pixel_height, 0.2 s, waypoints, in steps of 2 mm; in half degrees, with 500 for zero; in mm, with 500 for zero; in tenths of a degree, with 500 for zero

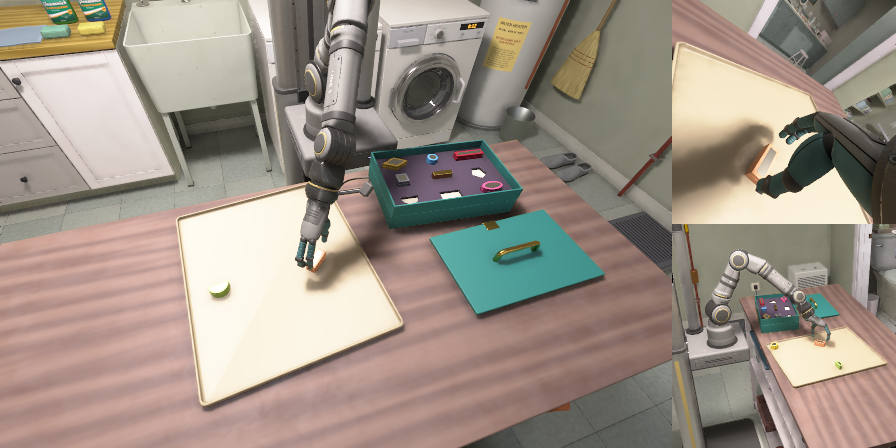R -33 567 407, 0 100 0, -45 0 -89, 61, tips 13 3 105, 20 75 106, 5 76 105. Base. Camera 1478, 1 76 65, 100 -2 0

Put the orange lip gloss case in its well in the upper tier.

R315255446500500500494t500504500i500498500m500496500 B500500500
